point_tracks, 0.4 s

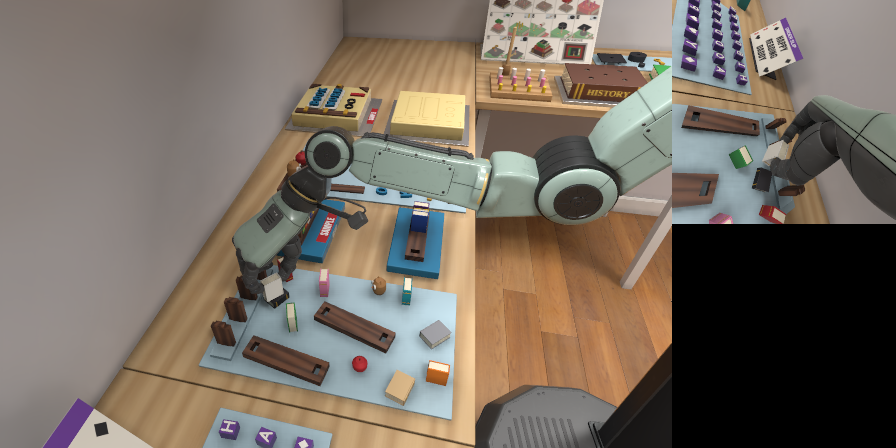R -117 99 766, -9 66 75, -82 38 -43, 16, tips 20 31 148, 21 79 150, 8 52 82, -13 48 73. Camera 690, -3 -75 -66
0: (266.8, 236.3, 0.676)
1: (277.7, 274.7, 0.774)
2: (259.9, 283.5, 0.759)
3: (0.020, 0.031, 0.148)
4: (0.021, 0.079, 0.150)
5: (0.008, 0.052, 0.082)
6: (-0.013, 0.048, 0.073)

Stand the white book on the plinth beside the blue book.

0: (322.4, 211.4, 0.715)
1: (326.8, 252.3, 0.810)
2: (316.3, 255.1, 0.805)
3: (0.021, 0.043, 0.145)
4: (0.023, 0.067, 0.147)
5: (0.008, 0.052, 0.077)
6: (-0.013, 0.050, 0.069)
